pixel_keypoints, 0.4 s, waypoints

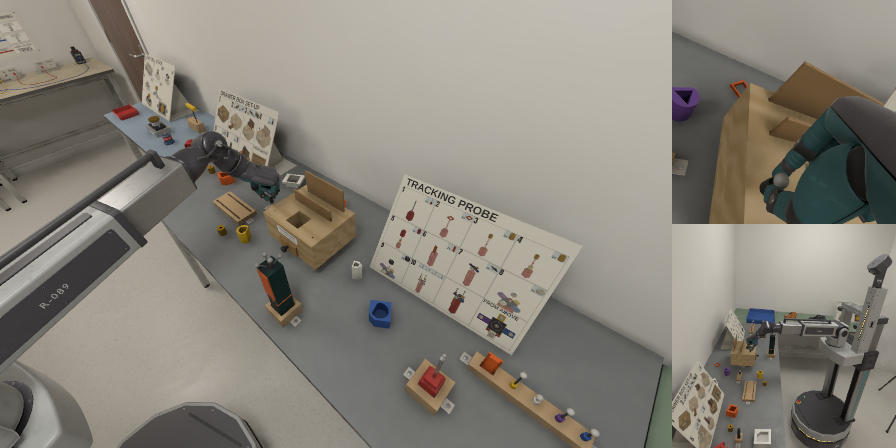R -199 -83 911, 5 71 70, 94 -27 20, 0, tips 15 39 121, 16 58 121, 7 33 71, -8 29 65, -17 31 57. Base. Camera 756, -6 -71 -70

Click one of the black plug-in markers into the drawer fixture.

R428414491432466491439464490t502511496i501492497m500499500r500500499l501500501 B500500500
